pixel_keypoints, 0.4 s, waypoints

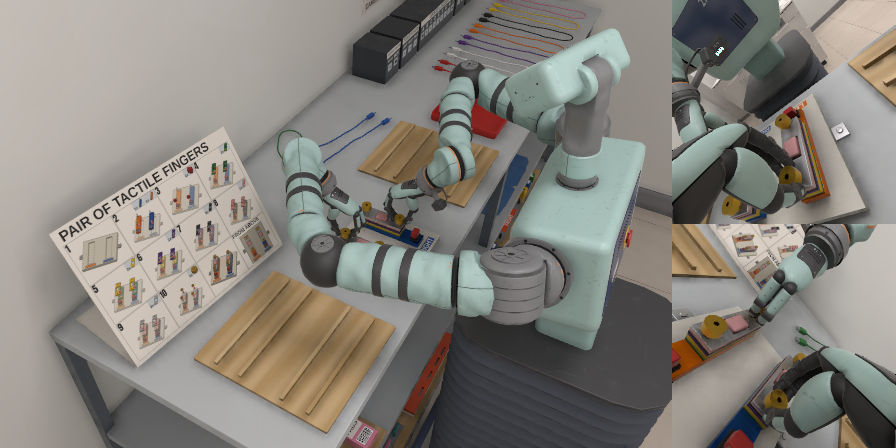R 145 -14 1387, -1 73 68, -91 -29 30, 16, tips 13 25 104, 17 55 105, 4 53 105. L 19 18 1352, -2 74 68, -99 -12 11, 16, tips 13 -25 104, 17 -54 105, 3 -54 105. Base. Camera 1847, 1 -74 -68

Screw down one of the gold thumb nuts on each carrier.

R567427499567492501558488498t501504499i500498499m500499499 L509448499504509499513511500t499494499i500504499m500503499 B500500500
